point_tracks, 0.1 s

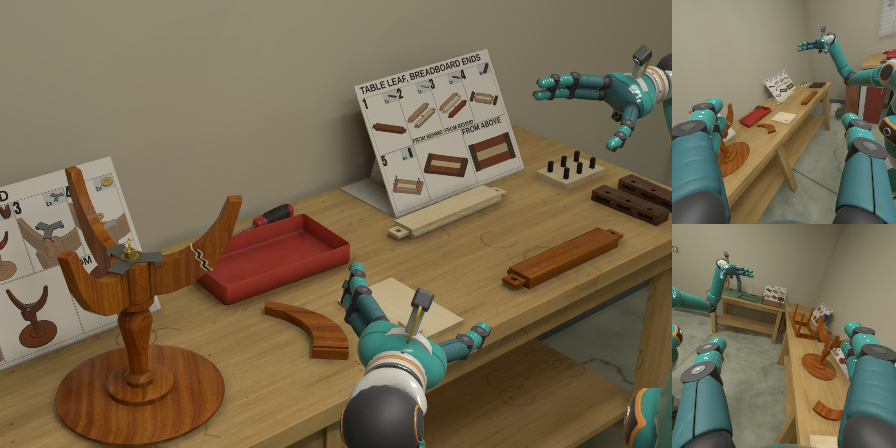R 362 -162 1670, -79 33 -52, -60 -61 52, 126, tips 0 -75 146, 12 74 147, -12 74 147. L 87 89 1208, 19 -39 90, 93 37 -4, 126, tips 0 75 145, 12 -74 147, -12 -74 147. Base. Camera 1122, 1 -89 -46
0: (630.2, 92.6, 1.732)
1: (613.0, 142.3, 1.632)
2: (543.5, 87.6, 1.709)
3: (0.000, -0.075, 0.146)
4: (0.012, 0.074, 0.147)
5: (-0.012, 0.074, 0.147)
10: (399.4, 361.0, 1.100)
11: (478.6, 330.9, 1.205)
12: (352.3, 280.6, 1.211)
13: (0.000, 0.075, 0.145)
14: (0.012, -0.074, 0.147)
15: (-0.012, -0.074, 0.147)
base: (0.000, 0.000, 0.000)

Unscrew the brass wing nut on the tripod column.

0: (630.3, 92.4, 1.732)
1: (613.1, 142.1, 1.632)
2: (543.6, 87.3, 1.708)
10: (399.5, 360.7, 1.099)
11: (478.7, 330.7, 1.204)
12: (352.4, 280.4, 1.211)
base: (0.001, 0.000, 0.000)
